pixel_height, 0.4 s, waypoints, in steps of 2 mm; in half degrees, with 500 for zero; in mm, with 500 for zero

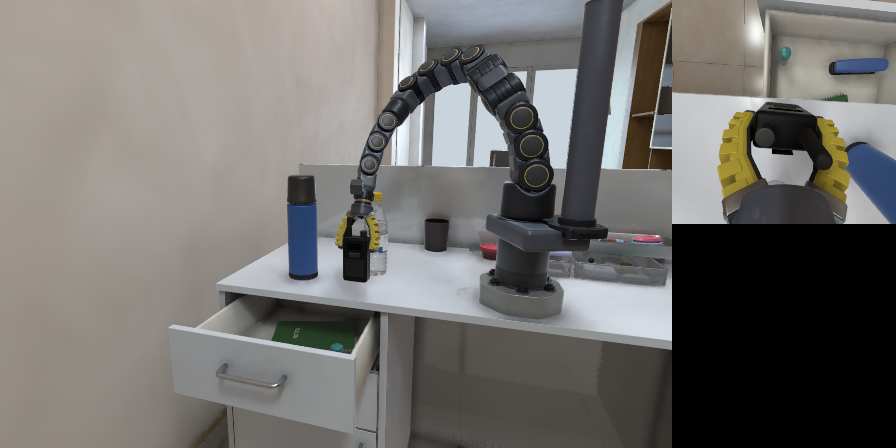R 45 218 829, -16 91 -39, -94 -1 35, 53. Camera 1072, 0 21 98, 100 0 0

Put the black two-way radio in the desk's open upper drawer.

R309261416498555501490
